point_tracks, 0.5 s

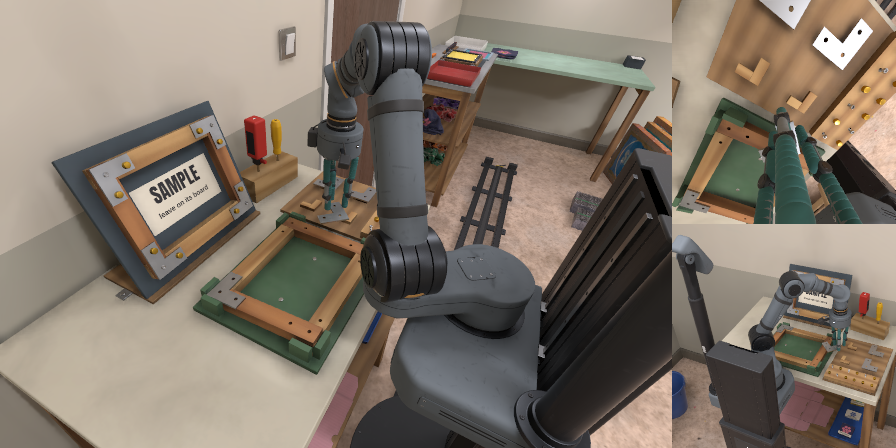R -3 -60 897, -7 78 62, 66 -43 62, 36. Base. Camera 582, 7 -78 -62
0: (337.3, 157.0, 0.822)
1: (326.3, 203.9, 0.880)
2: (340.9, 195.2, 0.914)
base: (0.000, 0.000, 0.000)

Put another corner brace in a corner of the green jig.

0: (348.9, 177.8, 0.760)
1: (343.8, 228.6, 0.814)
2: (344.8, 215.6, 0.853)
